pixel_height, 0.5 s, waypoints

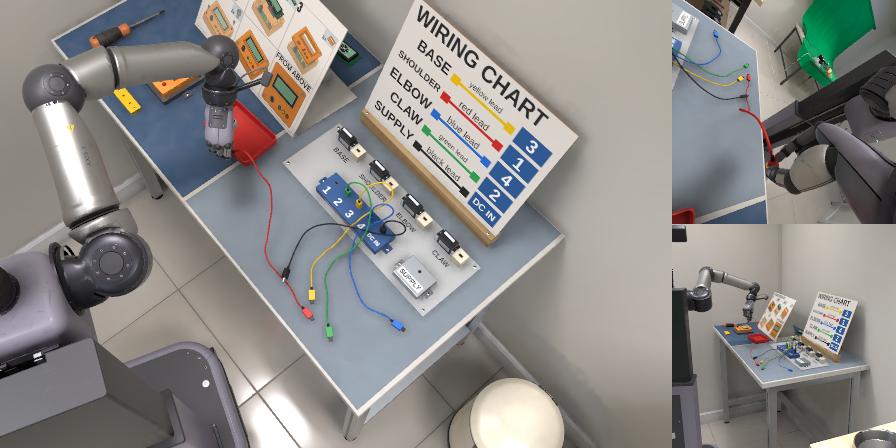R -189 1111 671, -2 100 3, -9 3 -100, 3, tips 13 28 104, 13 49 105, 6 38 53, -8 37 47. Base. Camera 1286, 2 91 42, 100 -2 0

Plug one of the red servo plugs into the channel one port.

R286158154507450448497t501507498i501492497m500500500r500499501 B500500500
